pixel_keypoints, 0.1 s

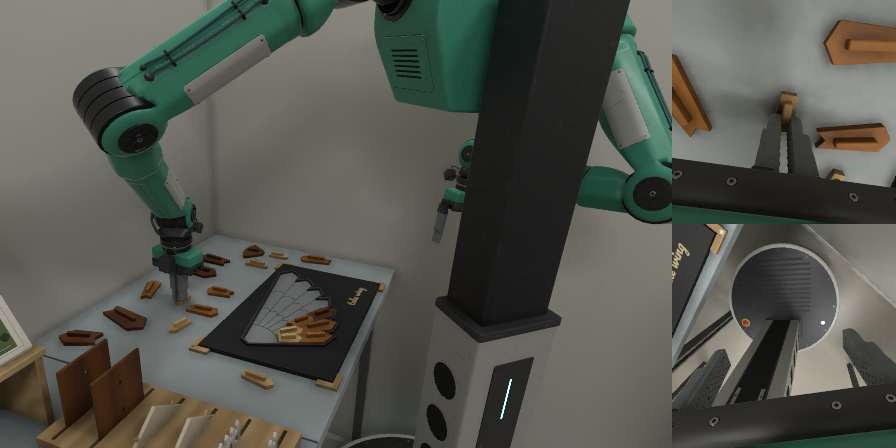R 295 35 1074, -20 95 26, 85 4 52, 110. L -373 169 1033, -7 94 34, 92 19 -35, 7. Base. Camera 561, 7 -94 -34

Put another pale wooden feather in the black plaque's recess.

R630450500 L342530497348601498341598496 B500500500
